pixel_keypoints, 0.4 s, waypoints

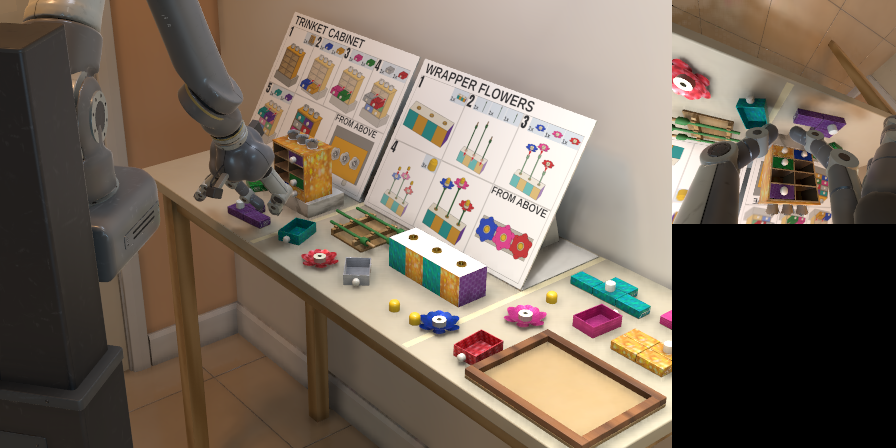R -129 -39 1898, 26 60 75, -84 -24 48, 14, tips 0 -20 176, 30 125 157, 0 18 178, -30 125 157. Base. Camera 1680, -2 -89 -45

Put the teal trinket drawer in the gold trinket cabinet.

R421415489449484489431476490t500500499m500500500r500500501 B500500501
